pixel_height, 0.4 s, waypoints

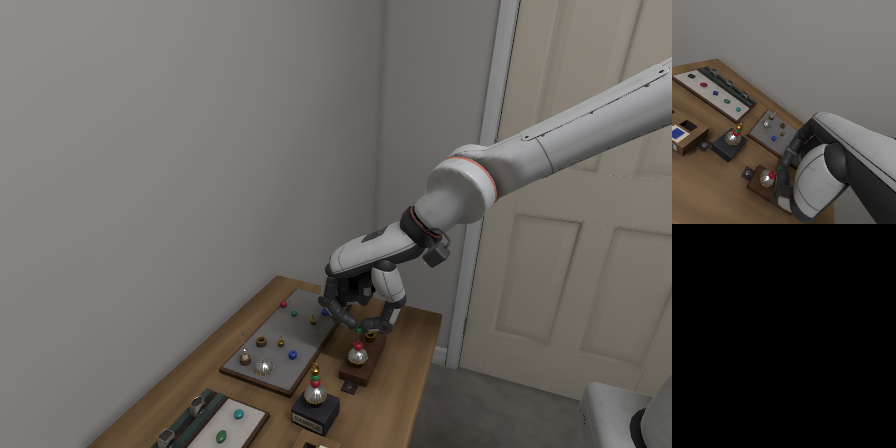R 40 405 518, 0 100 0, -92 0 38, 0, tips 25 52 155, 26 78 157, 9 63 90, -14 60 80, -31 60 72. Camera 497, 0 39 92, 100 -1 0

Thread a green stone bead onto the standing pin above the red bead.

R357331085500500500501t501504497i501495498m500500500r500500500l501500500
